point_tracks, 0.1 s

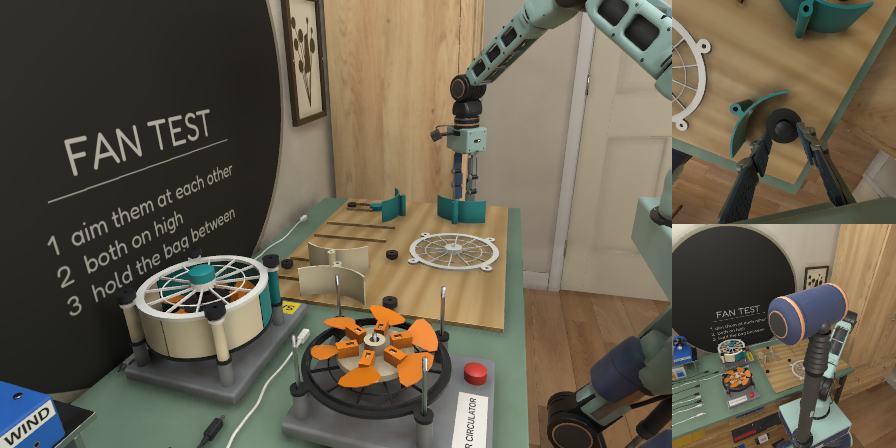R 351 -83 1205, 7 93 36, -33 -32 89, 45. Base. Camera 442, -6 -93 -36
0: (464.5, 149.3, 1.162)
1: (470.0, 195.8, 1.176)
2: (455.9, 189.7, 1.234)
base: (0.000, 0.000, 0.000)

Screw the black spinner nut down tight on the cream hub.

0: (464.5, 150.8, 1.163)
1: (469.9, 197.2, 1.178)
2: (455.9, 191.0, 1.236)
